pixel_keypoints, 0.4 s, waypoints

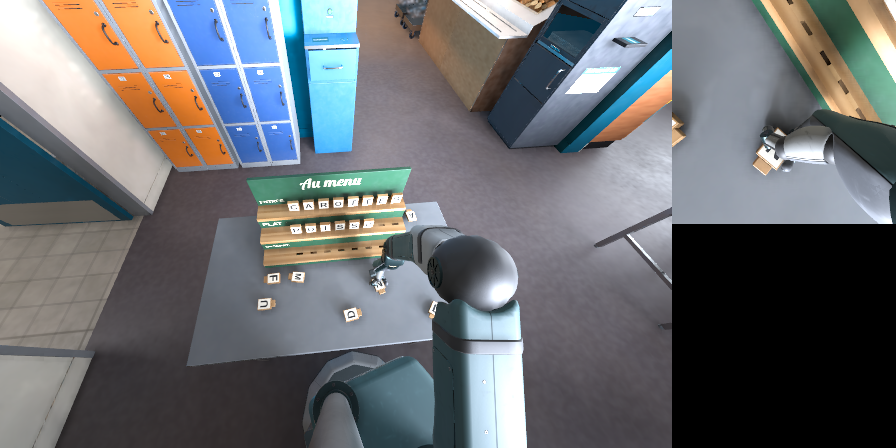R 175 225 829, 19 91 37, -25 -32 91, 0, tips 56 61 106, 21 43 63, 5 42 112. Base. Head 70 58. Camera 828, 0 -54 -84

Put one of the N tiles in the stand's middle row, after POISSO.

R542548501547591500545587500t494504499i500500500m500503502 B500500500 E500500
